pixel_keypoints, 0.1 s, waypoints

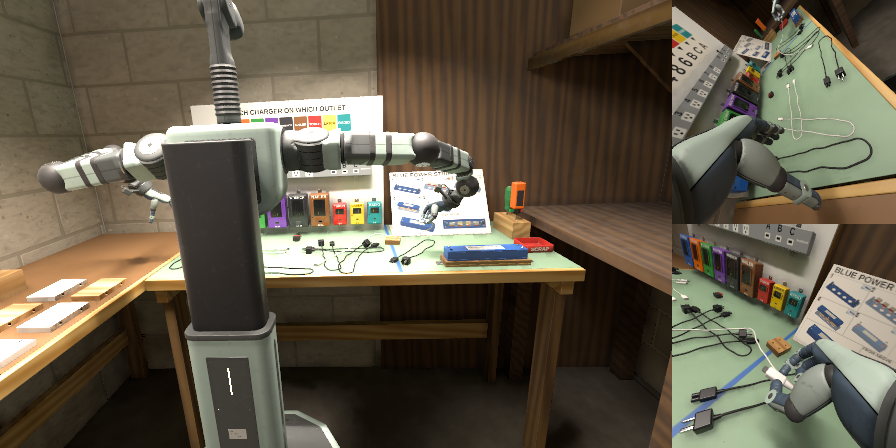R 312 -2 1210, -50 85 15, -13 -25 96, 3, tips 16 27 91, 16 48 92, 5 38 52, -8 36 47. L -631 -19 1259, 5 96 26, -92 15 -36, 81, tips 13 10 103, 18 -89 104, 3 -90 105, -11 -90 102. Base. Camera 447, -5 -97 -25

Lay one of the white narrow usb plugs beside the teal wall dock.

R617455496599500504598499496t503524483i505478481m500500500r500499501 L324443500315494500345488500 B501500500
